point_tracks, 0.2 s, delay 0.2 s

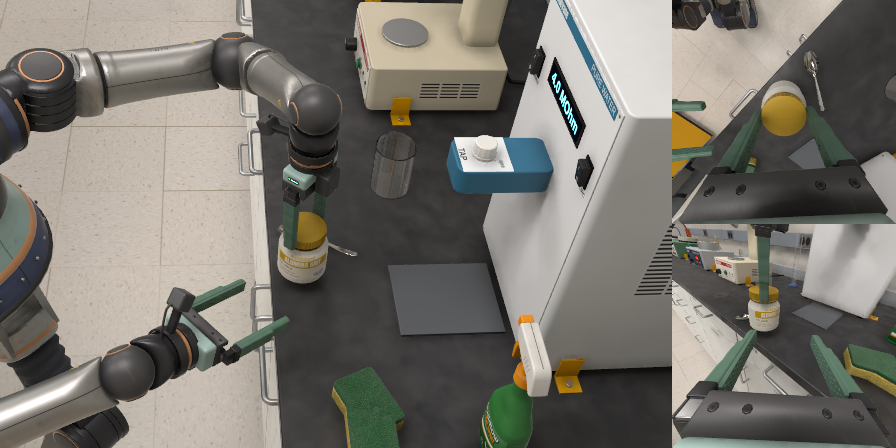R -109 116 1273, 65 -30 70, 72 54 -44, 80. L -47 4 1352, -9 68 73, 55 -57 60, 63. Camera 1099, 9 -69 -72
0: (192.8, 337.9, 1.189)
1: (233.9, 284.6, 1.295)
2: (282.1, 326.1, 1.251)
10: (309.2, 167.8, 1.265)
11: (319.4, 209.9, 1.377)
12: (287.4, 242.1, 1.327)

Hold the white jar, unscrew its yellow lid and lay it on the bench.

0: (192.8, 337.8, 1.189)
1: (233.9, 284.4, 1.295)
2: (282.1, 325.9, 1.251)
10: (308.4, 208.0, 1.210)
11: (320.3, 252.6, 1.318)
12: (284.5, 279.1, 1.278)
